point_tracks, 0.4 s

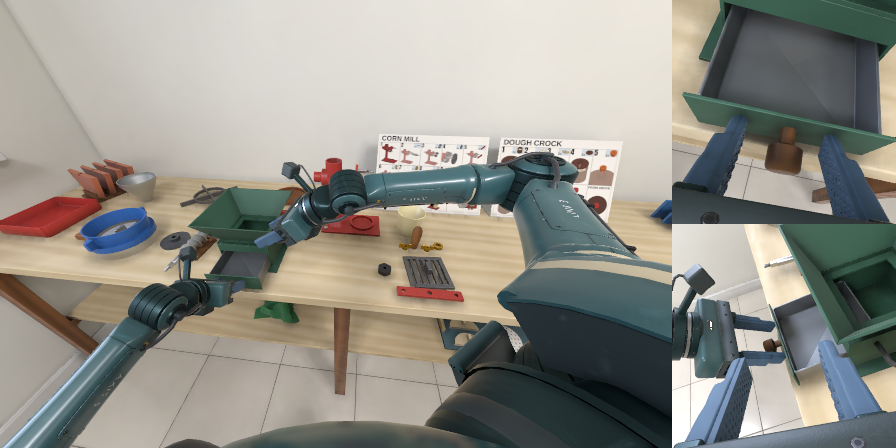R -145 20 486, -79 35 50, 24 -56 79, 52. L -278 155 578, 7 9 99, 100 5 -7, 56. Base. Head -32 36. Camera 505, 0 -81 -59
0: (308.6, 211.3, 0.426)
1: (259.6, 242.8, 0.458)
2: (275.6, 223.0, 0.514)
10: (195.4, 293.4, 0.459)
11: (241.7, 284.1, 0.576)
12: (213.4, 282.0, 0.581)
base: (0.000, 0.000, 0.000)
head: (-0.561, 0.633)

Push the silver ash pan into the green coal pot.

0: (308.6, 211.3, 0.426)
1: (259.7, 242.8, 0.458)
2: (275.6, 223.1, 0.514)
10: (209.7, 272.4, 0.503)
11: (250.0, 267.7, 0.619)
12: (223.6, 265.8, 0.625)
